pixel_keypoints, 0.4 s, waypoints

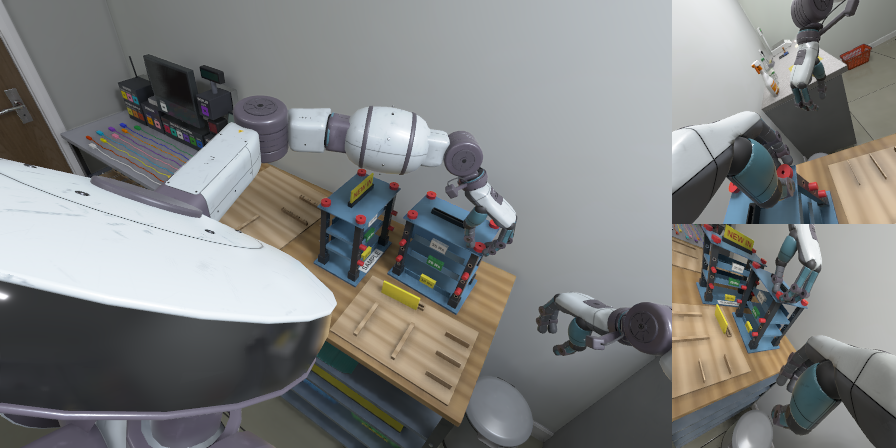R 486 252 792, -5 73 68, -3 -68 73, 31, tips 22 32 153, 33 84 154, 9 83 154. L 364 52 897, -6 74 67, -93 -28 22, 19, tips 21 -37 153, 33 -75 154, 8 -77 154. Base. Camera 890, 5 -74 -67

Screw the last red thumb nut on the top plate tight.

R743621499721681503711654496t500500500i500500500m500500500 L661476498640525502646535495t501489497i499505498m500505498 B500500500
